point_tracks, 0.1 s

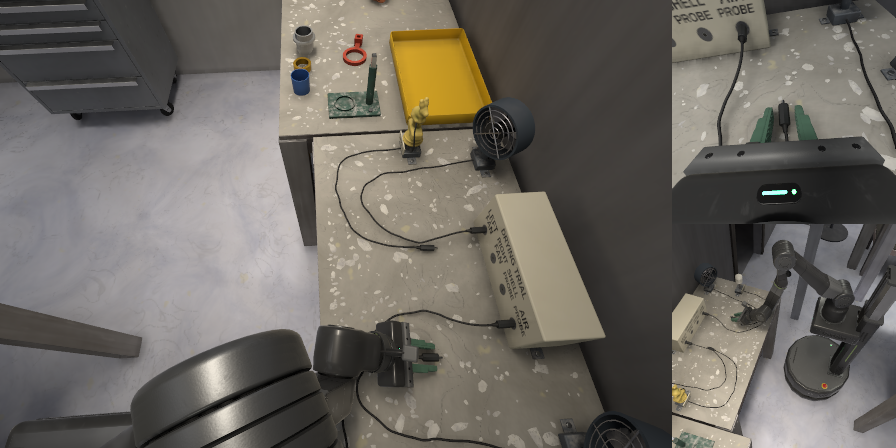R 186 268 646, 82 28 51, -3 89 -45, 30. Base. Camera 714, -1 -45 -89
0: (383.4, 351.7, 0.585)
1: (426.2, 342.9, 0.657)
2: (428.8, 369.8, 0.634)
base: (0.000, 0.000, 0.000)

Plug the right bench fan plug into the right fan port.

0: (383.6, 351.8, 0.585)
1: (427.1, 350.8, 0.650)
2: (428.2, 361.6, 0.641)
